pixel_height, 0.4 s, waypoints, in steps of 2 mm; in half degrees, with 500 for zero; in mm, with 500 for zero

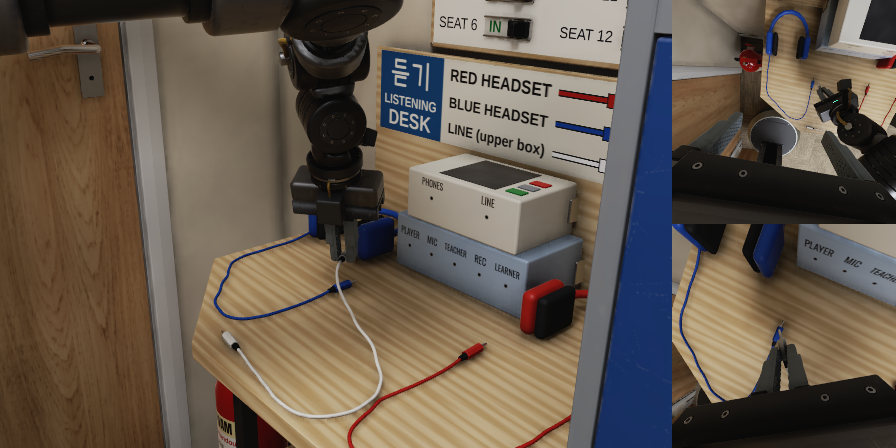R 9 373 878, 8 96 28, 96 0 -26, 11. L -90 82 978, 0 100 0, 55 0 -84, 110. Camera 1166, 0 36 93, 100 0 0

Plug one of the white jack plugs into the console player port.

R374247387509570494490 L268021542
